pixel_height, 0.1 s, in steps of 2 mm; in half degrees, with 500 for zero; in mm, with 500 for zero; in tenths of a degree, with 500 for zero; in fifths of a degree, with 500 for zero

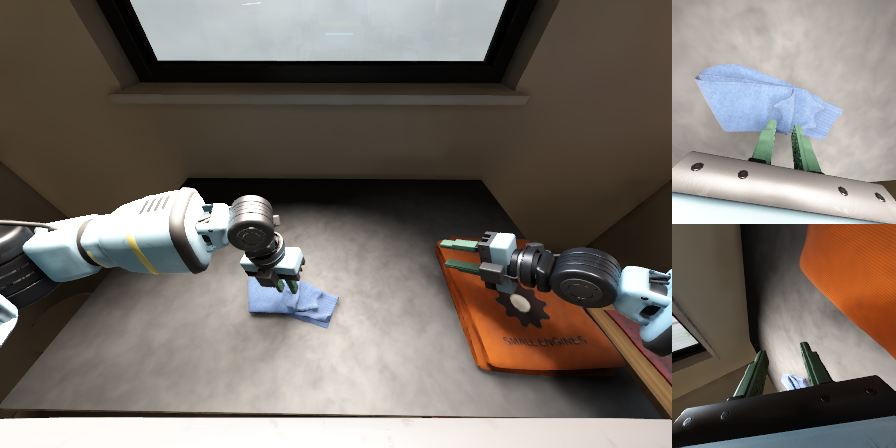R 261 417 310, -60 53 60, 38 85 -36, 45. L -112 468 255, 13 99 -1, 98 -13 -17, 23. Base. Head 0 46. Camera 1344, 0 72 70, 100 0 0

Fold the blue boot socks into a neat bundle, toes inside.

R448253464500500500500 L269284437499501499534 B500500500 E500500
